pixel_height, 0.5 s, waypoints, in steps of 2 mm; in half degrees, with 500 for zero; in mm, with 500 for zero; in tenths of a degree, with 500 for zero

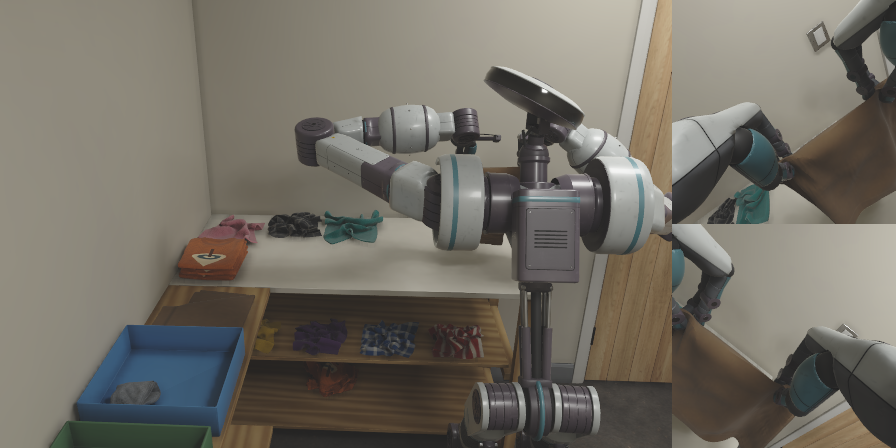R 618 660 1952, 1 97 26, -10 -26 96, 3, tips 22 38 153, 30 59 154, 7 63 156. L 421 663 1957, 1 97 26, -15 25 -95, 0, tips 23 -39 153, 31 -61 154, 5 -59 154. Base. Camera 1815, 0 41 91, 100 0 0

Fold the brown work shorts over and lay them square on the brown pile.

R523166578500500500497t503533488i498480490m500487493 L463166576500500500499t503465487i498521490m502509495 B500500500
